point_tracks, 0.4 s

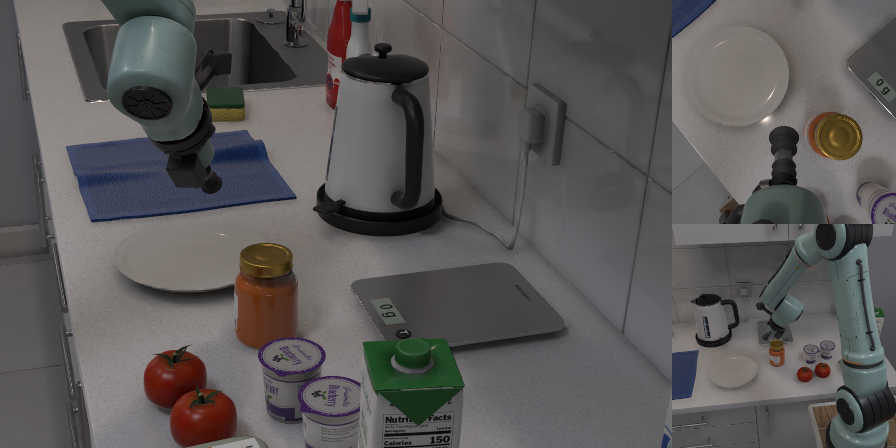R -138 -44 1249, 20 52 83, 97 1 -24, 40. Camera 677, 3 -90 -43
0: (176.8, 119.3, 1.150)
1: (185.6, 183.8, 1.256)
2: (236.4, 183.7, 1.242)

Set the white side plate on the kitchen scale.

0: (159.5, 112.4, 1.248)
1: (171.4, 179.7, 1.349)
2: (218.1, 177.6, 1.333)
